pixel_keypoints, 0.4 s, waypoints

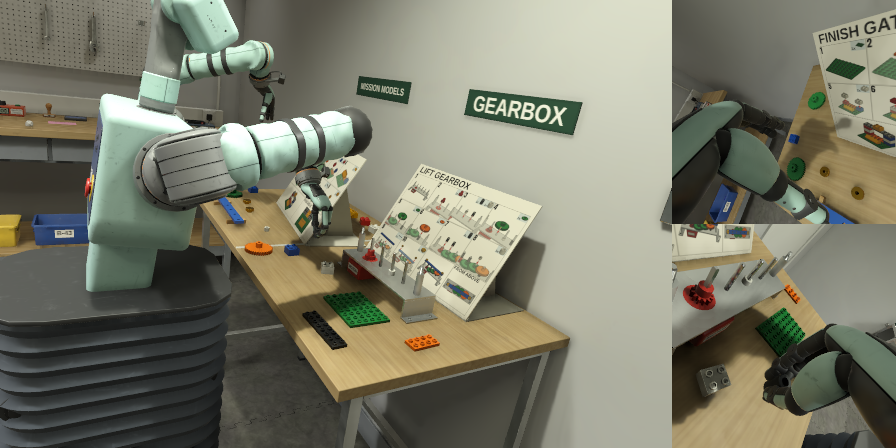R -43 17 1103, -14 94 31, 55 33 -77, 6, tips 12 29 104, 21 45 106, 5 51 105. L -218 -331 1412, -13 95 30, -13 28 -95, 81, tips 13 10 103, 18 -89 104, 3 -90 105. Base. Camera 466, 13 -94 -30

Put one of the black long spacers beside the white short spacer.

R520436463510508460515512468t503514495i497493497m499492496 L433281500425342500434340500 B500500500
